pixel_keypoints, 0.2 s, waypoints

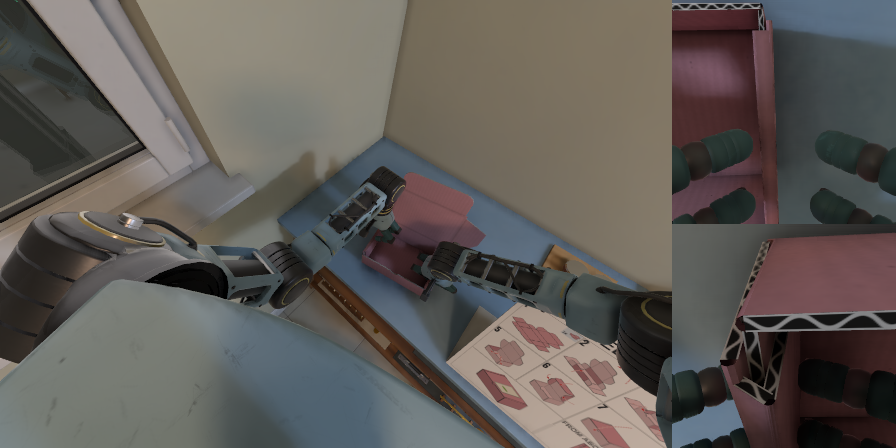R 290 150 745, 23 32 92, -81 -47 36, 11, tips 19 -14 106, 19 13 104, -19 14 104, -19 -12 103. L 114 26 766, -1 52 85, -82 -49 30, 29, tips 19 22 109, 19 -23 109, -19 -23 109, -19 22 109. Base. Head 30 58. Camera 737, 0 -53 -85

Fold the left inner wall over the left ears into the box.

R602576493602575502595568496t500504499i500497501m500500501r500502501 L538474502525501503541516500t500500500i500500500m500500500r500500500 B500500500
